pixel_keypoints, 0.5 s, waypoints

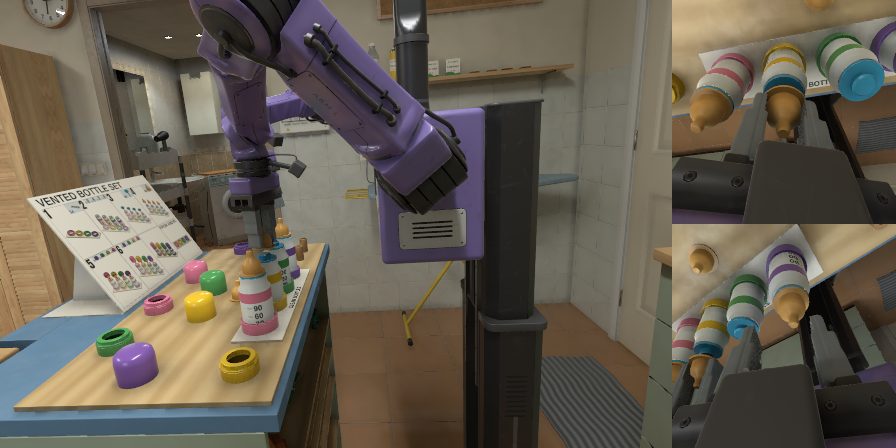R -152 -43 893, 29 95 11, 48 -24 84, 49. L -142 29 743, 8 97 23, 42 -24 87, 33. Base. Camera 344, -8 -97 -23

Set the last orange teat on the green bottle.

R418396501 L419443507434528501421539513 B500500500
